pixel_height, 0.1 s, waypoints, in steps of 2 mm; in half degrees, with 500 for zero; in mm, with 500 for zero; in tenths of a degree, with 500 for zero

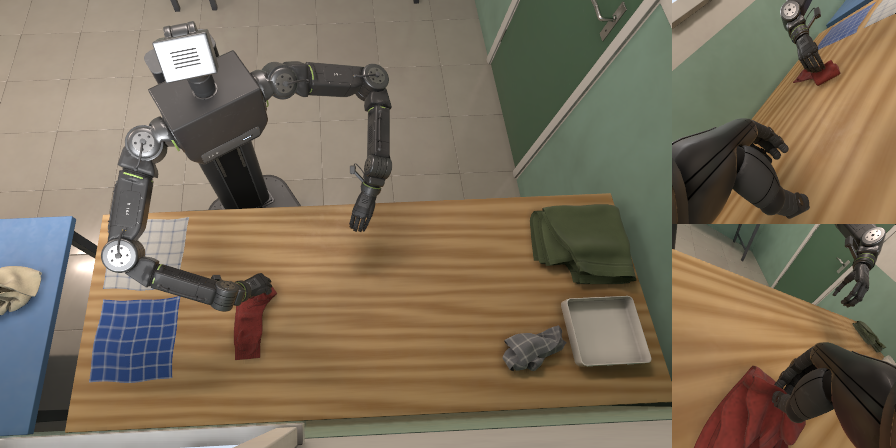R -252 1387 348, 0 100 0, 78 0 63, 0, tips 13 36 102, 17 49 104, 3 49 104, -11 45 102, -23 47 92. L 70 1315 559, -6 99 -13, 38 14 91, 52, tips 12 -7 105, 18 -71 105, 3 -72 105, -11 -72 102, -23 -72 92. Base. Camera 2217, 0 92 38, 100 0 0

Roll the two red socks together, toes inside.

R261283420500499500499t501507497i500494498m500497499r500500500l500500500 L356218451500500500499t500499500i500500500m500500500r500500500l499497499 B500500500
